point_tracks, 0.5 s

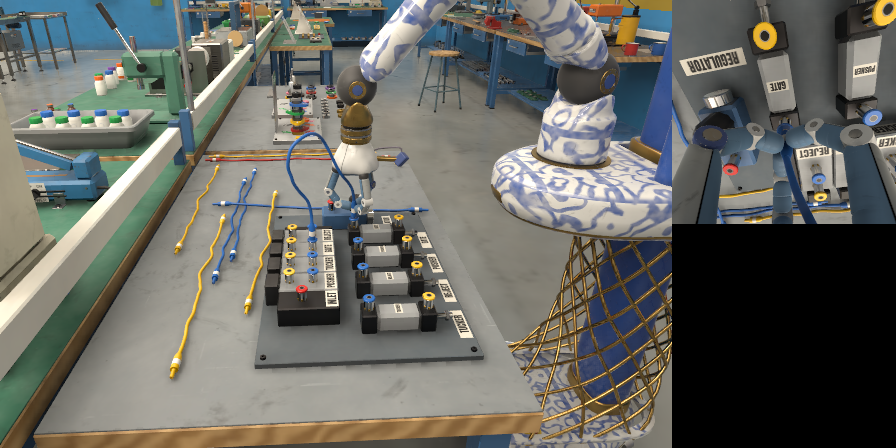R 39 -28 1004, 1 89 45, -61 36 -71, 7, tips 0 -9 128, 12 4 131, -12 5 131. Base. Camera 1309, -1 -89 -45
0: (354.8, 154.0, 0.950)
1: (357.8, 207.3, 1.014)
2: (350.1, 211.8, 0.995)
3: (0.000, -0.009, 0.128)
4: (0.012, 0.004, 0.131)
5: (-0.012, 0.005, 0.131)
base: (0.000, 0.000, 0.000)

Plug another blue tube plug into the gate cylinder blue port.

0: (355.0, 161.8, 0.959)
1: (357.5, 214.7, 1.020)
2: (351.9, 218.1, 1.006)
3: (0.000, 0.000, 0.120)
4: (-0.012, -0.007, 0.110)
5: (0.011, -0.006, 0.111)
